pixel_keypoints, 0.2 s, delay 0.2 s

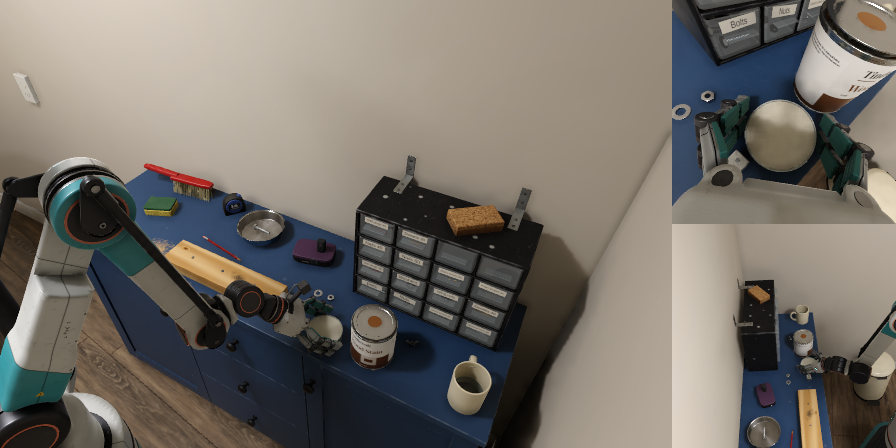R -18 265 1129, 73 40 55, 20 65 -74, 100. Camera 974, 0 -75 -66

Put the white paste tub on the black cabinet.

R455635500489631495495682505
